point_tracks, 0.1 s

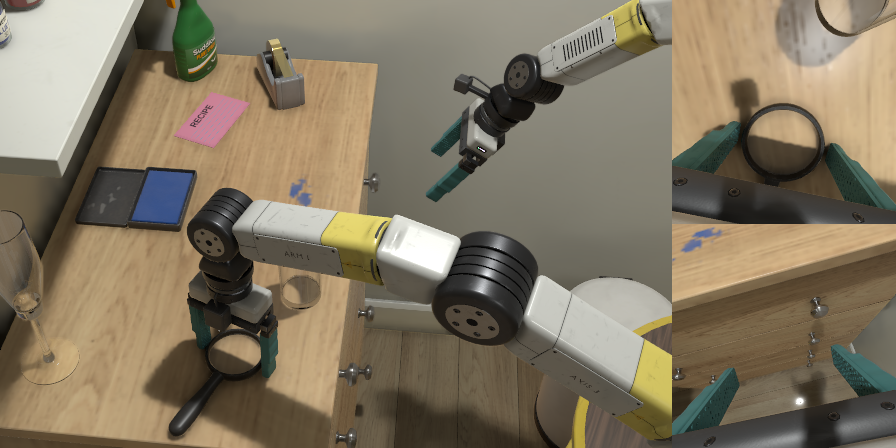R 184 -96 1665, -53 53 66, 15 -71 69, 110. L -149 191 1371, -1 73 68, 89 33 -33, 102. Camera 1312, -1 -70 -72
0: (478.4, 130.2, 1.586)
1: (433.9, 194.6, 1.621)
2: (439.0, 146.2, 1.710)
10: (229.8, 297.3, 1.289)
11: (270.4, 367.1, 1.351)
12: (200.5, 336.5, 1.391)

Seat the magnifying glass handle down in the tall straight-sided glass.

0: (478.4, 130.2, 1.585)
1: (433.8, 194.6, 1.621)
2: (439.0, 146.2, 1.710)
10: (229.9, 297.3, 1.288)
11: (263.2, 363.9, 1.355)
12: (207.4, 339.5, 1.387)
